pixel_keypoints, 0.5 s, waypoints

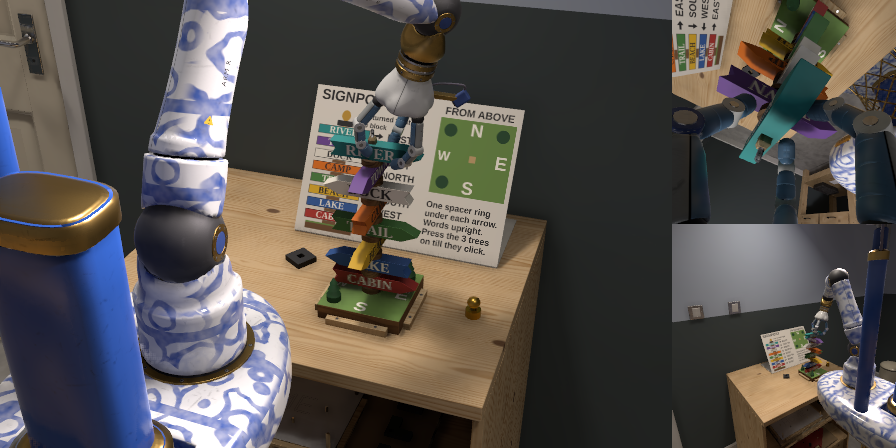R 80 -118 1368, -24 73 64, -38 53 -76, 48, tips 0 -37 146, 24 17 145, -24 17 145. Base. Camera 1666, -2 -86 -51

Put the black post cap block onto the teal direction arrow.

R572276488559355491542388487t500501500i506501501m494501501 B500500500
